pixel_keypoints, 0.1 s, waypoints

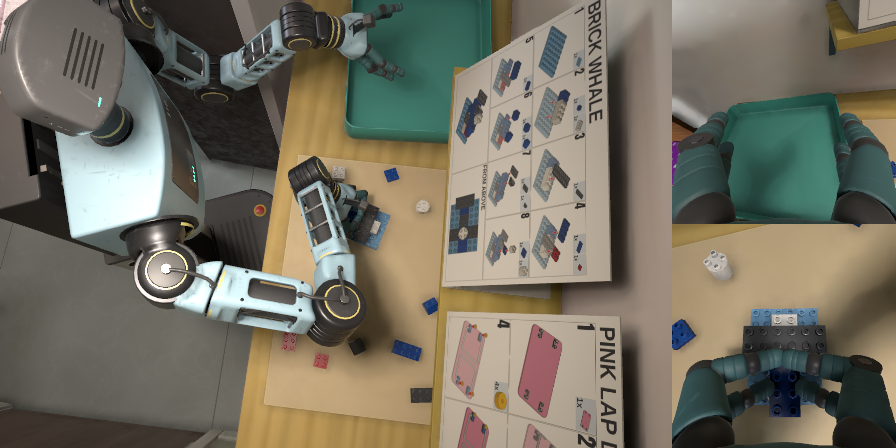R 52 -13 1132, 49 38 79, -38 90 -20, 0, tips 19 -6 105, 19 5 103, -19 19 109, -19 -17 109. L 120 -384 982, 87 -6 49, 4 100 6, 112, tips 19 66 131, 19 -66 131, -19 -66 131, -19 66 131. Base. Camera 1147, -1 -23 -97

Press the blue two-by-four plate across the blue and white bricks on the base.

R496460508522484507518499506t500498500i500502501m500491494r500509494 L507217500556275500554181500 B500500500
